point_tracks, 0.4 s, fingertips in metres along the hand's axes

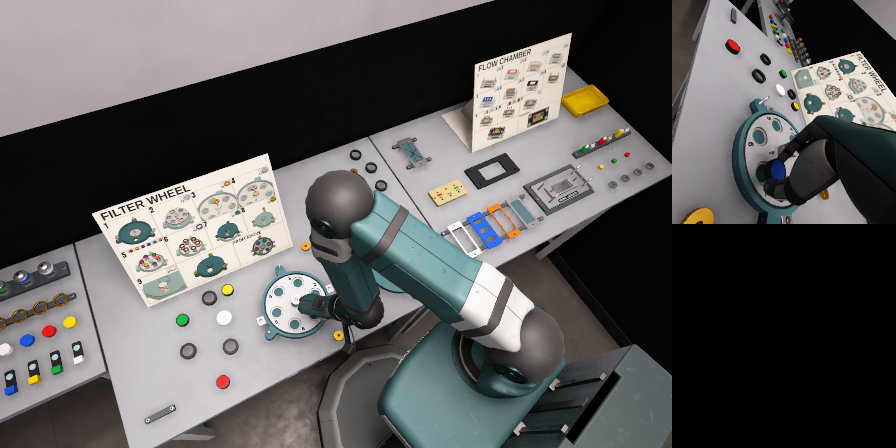R -56 228 1058, -4 31 95, -96 -29 6, 17, tips 15 23 124, 15 66 126, 7 44 66. Base. Camera 1943, 9 -47 -88
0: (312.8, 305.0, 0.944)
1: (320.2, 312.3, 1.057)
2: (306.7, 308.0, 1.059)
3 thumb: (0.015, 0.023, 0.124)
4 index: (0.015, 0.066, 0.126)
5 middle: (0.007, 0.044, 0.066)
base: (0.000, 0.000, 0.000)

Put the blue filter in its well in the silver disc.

0: (311.9, 306.6, 0.960)
1: (316.7, 312.7, 1.073)
2: (308.8, 310.2, 1.074)
3 thumb: (0.015, 0.027, 0.123)
4 index: (0.016, 0.060, 0.125)
5 middle: (0.007, 0.045, 0.066)
